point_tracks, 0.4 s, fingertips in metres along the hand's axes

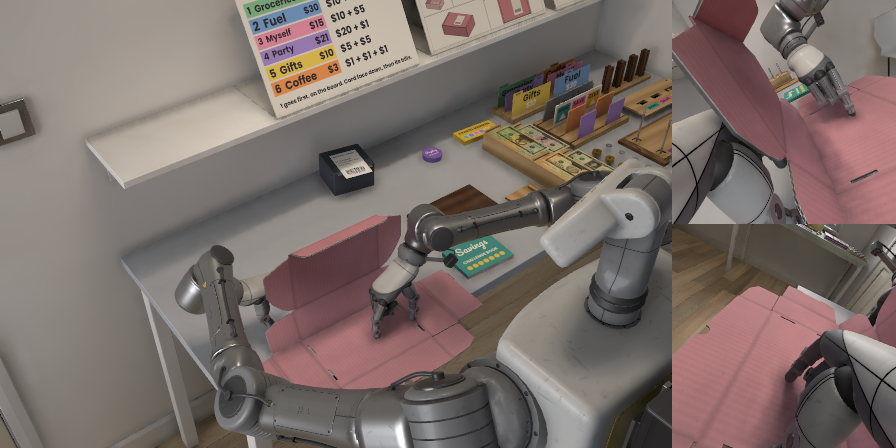R 130 218 1590, 12 85 51, -87 34 -35, 50, tips 11 7 134, 16 99 135, 7 47 80, -11 43 71. L -101 199 1584, 40 66 64, -72 66 -23, 31, tips 13 -18 135, 16 -83 136, 7 -47 80, -11 -43 72. Base. Camera 1198, -3 -77 -63
0: (390.5, 278.6, 1.529)
1: (408.5, 317.3, 1.603)
2: (381.3, 329.7, 1.578)
3 thumb: (0.011, 0.007, 0.134)
4 index: (0.016, 0.099, 0.135)
5 middle: (0.007, 0.047, 0.080)
6 ring: (-0.011, 0.043, 0.071)
10: (262.3, 281.5, 1.507)
11: (279.4, 323.2, 1.578)
12: (296.6, 307.1, 1.590)
13 thumb: (0.013, -0.018, 0.135)
14 index: (0.016, -0.083, 0.136)
15 middle: (0.007, -0.047, 0.080)
16 ring: (-0.011, -0.043, 0.072)
base: (0.000, 0.000, 0.000)

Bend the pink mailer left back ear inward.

0: (391.2, 282.2, 1.537)
1: (409.8, 320.4, 1.611)
2: (381.1, 333.5, 1.585)
3 thumb: (0.011, 0.002, 0.134)
4 index: (0.016, 0.097, 0.136)
5 middle: (0.007, 0.046, 0.080)
6 ring: (-0.011, 0.043, 0.072)
10: (262.5, 281.4, 1.507)
11: (279.5, 323.2, 1.578)
12: (296.8, 307.1, 1.590)
14 index: (0.016, -0.084, 0.136)
15 middle: (0.007, -0.046, 0.080)
